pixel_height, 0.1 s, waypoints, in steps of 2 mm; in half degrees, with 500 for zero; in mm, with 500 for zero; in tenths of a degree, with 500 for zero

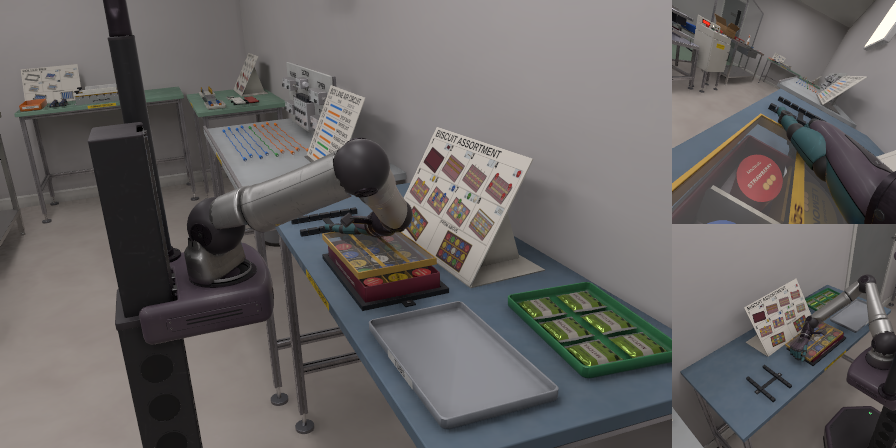R -18 613 1496, -34 90 26, -31 -37 87, 0, tips 64 97 78, 23 47 61, 5 46 57, -12 43 52, -29 45 53. Base. Camera 1460, -3 34 94, 100 7 0

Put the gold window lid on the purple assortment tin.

R346254419499501500500t500499501i500501497m500502499r500502499l500500500 B500499500
